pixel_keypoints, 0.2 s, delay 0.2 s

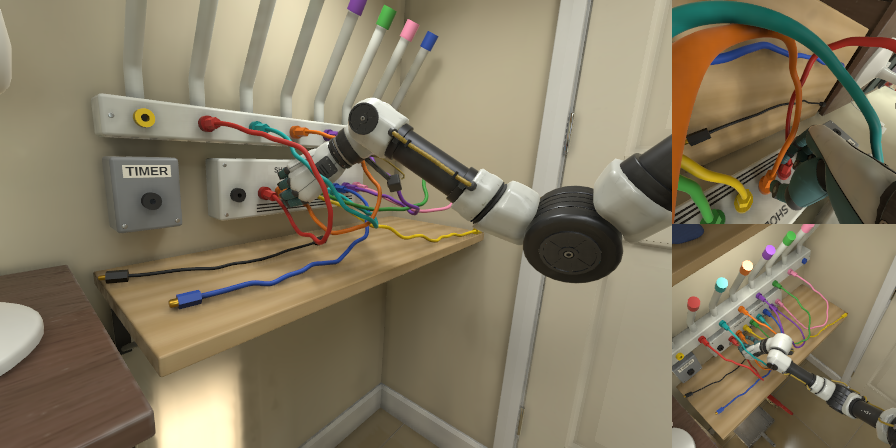R -87 -64 656, -55 10 83, -59 66 -46, 15, tips 15 25 124, 15 67 125, 6 44 74, -10 40 66, -22 39 59. Base. Camera 979, 3 -98 -20

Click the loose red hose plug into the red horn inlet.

R485440522462447521450466517t500499500i500501501m500500500r500500500l500500500 B500500500
